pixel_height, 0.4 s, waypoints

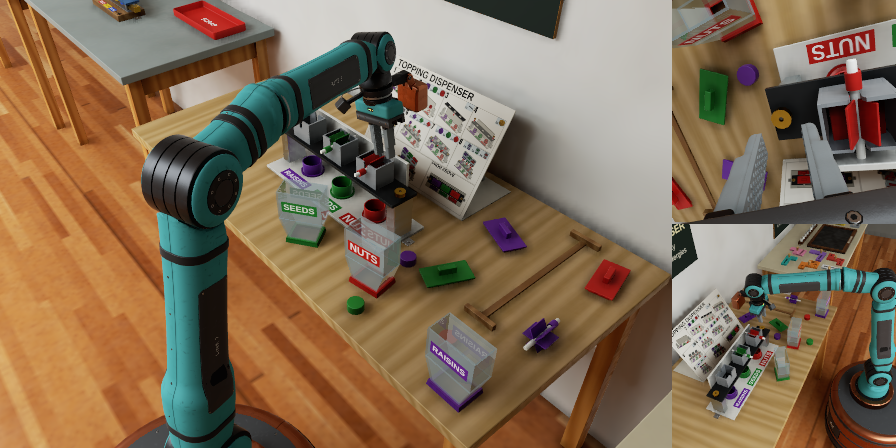R 83 755 1161, 12 98 -17, -60 21 77, 30. Base. Camera 1000, -2 64 77, 100 4 0

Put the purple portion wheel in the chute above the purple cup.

R438186221508498506500 B500500500
